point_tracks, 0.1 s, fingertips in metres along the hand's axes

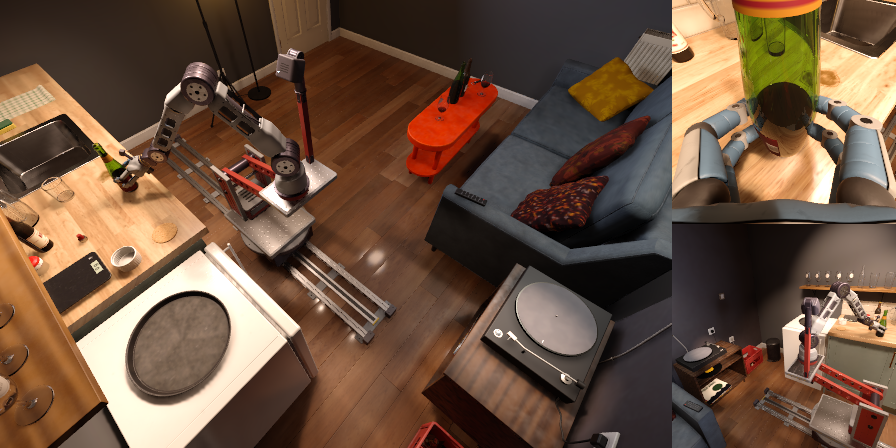R -936 -210 1369, -85 36 39, -8 -81 58, 59, tips 19 -38 146, 18 37 146, -18 36 146, -18 -37 146. Base. Camera 1342, -4 -58 -81
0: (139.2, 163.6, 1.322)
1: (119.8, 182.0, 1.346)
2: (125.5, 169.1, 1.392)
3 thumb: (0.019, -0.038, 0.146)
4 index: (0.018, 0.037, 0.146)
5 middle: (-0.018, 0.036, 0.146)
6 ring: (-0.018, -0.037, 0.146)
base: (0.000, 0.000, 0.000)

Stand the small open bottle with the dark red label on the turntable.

0: (139.4, 163.6, 1.323)
1: (120.5, 180.7, 1.350)
2: (125.1, 170.2, 1.387)
3 thumb: (0.018, -0.009, 0.139)
4 index: (0.018, -0.002, 0.133)
5 middle: (-0.018, -0.005, 0.132)
6 ring: (-0.018, 0.003, 0.133)
